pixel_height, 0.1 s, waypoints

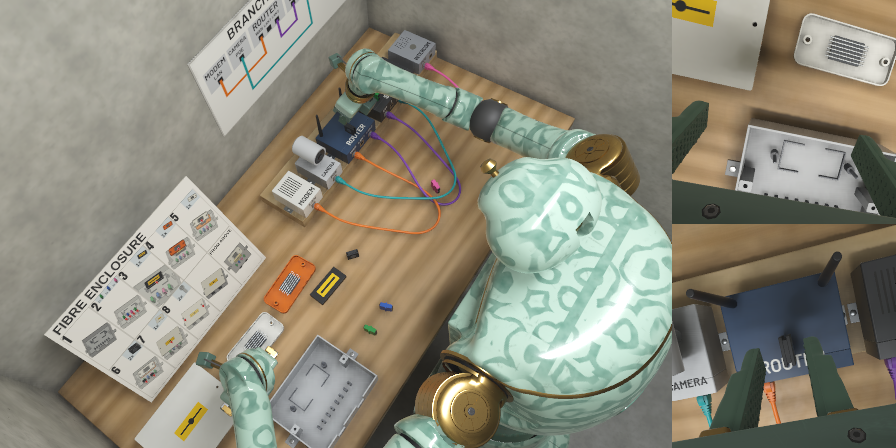R -101 1149 867, -28 94 20, 59 0 81, 31. L -300 1145 230, -22 96 16, 58 0 81, 110. Base. Camera 1303, -10 89 44, 99 11 0

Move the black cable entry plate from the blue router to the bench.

R348118136500500500500 L250381158 B500500500
